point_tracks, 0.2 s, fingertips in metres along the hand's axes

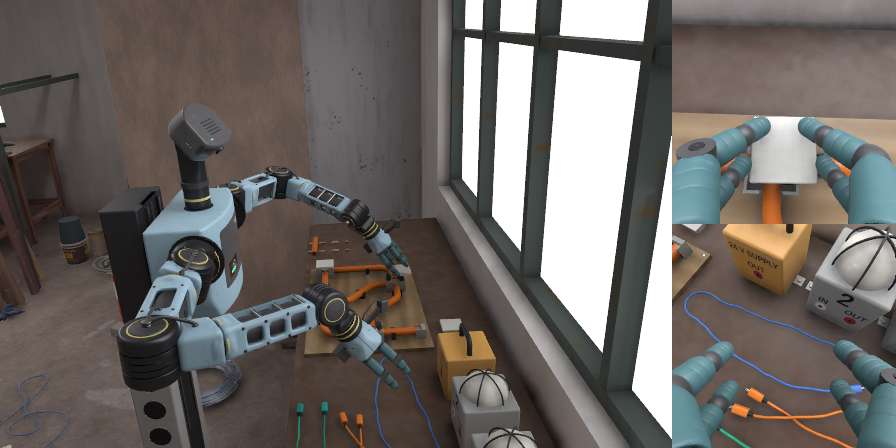R 98 285 1108, 54 64 55, 51 28 -82, 80, tips 19 -48 131, 19 48 131, -19 48 131, -19 -48 131. L 198 126 1710, 64 71 29, 3 35 -94, 21, tips 19 19 131, 19 -19 131, -19 -35 132, -19 35 132. Base. Camera 832, -6 -93 -35
0: (352.4, 332.2, 1.042)
1: (369.5, 351.7, 1.149)
2: (398.1, 375.5, 1.067)
3 thumb: (0.019, -0.048, 0.131)
4 index: (0.019, 0.048, 0.131)
5 middle: (-0.019, 0.048, 0.131)
6 ring: (-0.019, -0.048, 0.131)
10: (374.7, 236.2, 1.675)
11: (399.3, 266.0, 1.691)
12: (397.4, 260.5, 1.729)
13 thumb: (0.019, 0.019, 0.131)
14 index: (0.019, -0.019, 0.131)
15 middle: (-0.019, -0.035, 0.132)
16 ring: (-0.019, 0.035, 0.132)
base: (0.000, 0.000, 0.000)

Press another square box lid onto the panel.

0: (352.4, 332.0, 1.042)
1: (369.5, 351.6, 1.149)
2: (398.1, 375.4, 1.067)
5 middle: (-0.019, 0.049, 0.131)
10: (369.7, 238.9, 1.693)
11: (393.7, 268.9, 1.707)
12: (392.3, 263.4, 1.745)
15 middle: (-0.019, -0.020, 0.130)
16 ring: (-0.019, 0.020, 0.130)
